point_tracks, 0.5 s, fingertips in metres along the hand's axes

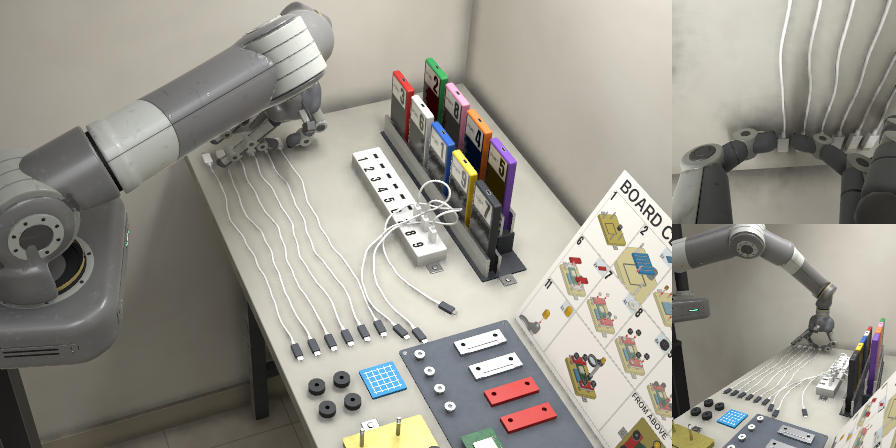R -103 -150 2008, -16 64 75, -93 16 -33, 15, tips 0 -20 158, 30 124 157, 0 18 160, -30 123 158. Base. Camera 1251, 1 -74 -67
0: (289.1, 98.4, 1.917)
1: (289.5, 143.1, 2.013)
2: (272.1, 145.5, 2.002)
3 thumb: (0.000, -0.020, 0.158)
4 index: (0.030, 0.124, 0.157)
5 middle: (0.000, 0.018, 0.160)
6 ring: (-0.030, 0.123, 0.158)
base: (0.000, 0.000, 0.000)

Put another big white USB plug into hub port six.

0: (289.4, 104.1, 1.926)
1: (288.8, 148.6, 2.021)
2: (273.8, 150.7, 2.011)
3 thumb: (0.000, -0.017, 0.157)
5 middle: (0.000, 0.013, 0.160)
6 ring: (-0.030, 0.124, 0.156)
